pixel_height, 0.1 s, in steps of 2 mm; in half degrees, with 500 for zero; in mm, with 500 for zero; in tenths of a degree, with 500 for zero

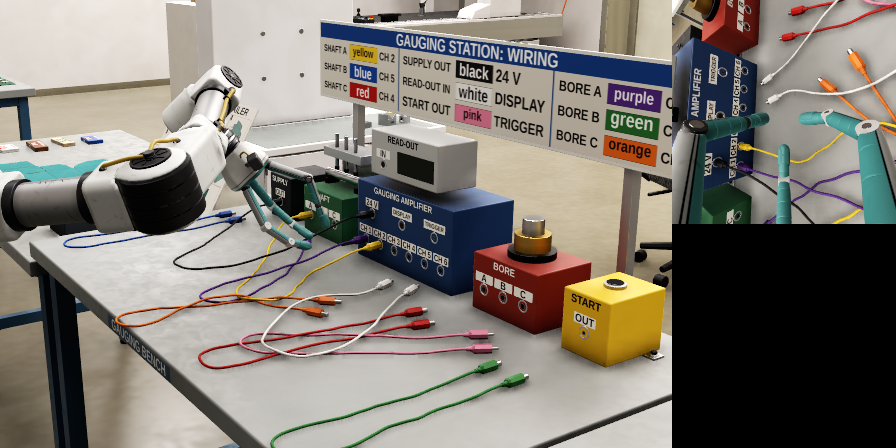R -44 492 1609, 69 72 2, -72 69 6, 43, tips 0 -28 200, 24 14 199, -24 14 199. Base. Camera 1447, 0 28 96, 100 1 0

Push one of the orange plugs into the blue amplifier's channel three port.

R296254468499525508501t500500500i500500500m500500500
